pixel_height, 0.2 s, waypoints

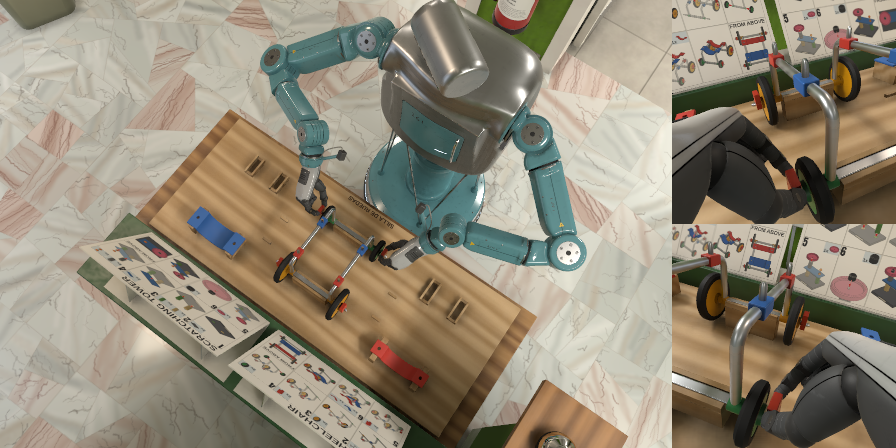R -33 1727 634, 38 87 -31, -64 1 -77, 7, tips 15 33 124, 16 64 125, 7 45 63. L 147 1728 502, -44 84 32, 59 1 81, 7, tips 15 -31 123, 15 -62 125, 7 -45 62. Base. Camera 1808, 1 95 32, 100 -1 0

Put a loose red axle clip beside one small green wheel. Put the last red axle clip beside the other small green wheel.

R319207075500500500493t502518493i502482493m500500500 L384252074500500500493t502482493i503519493m500500500
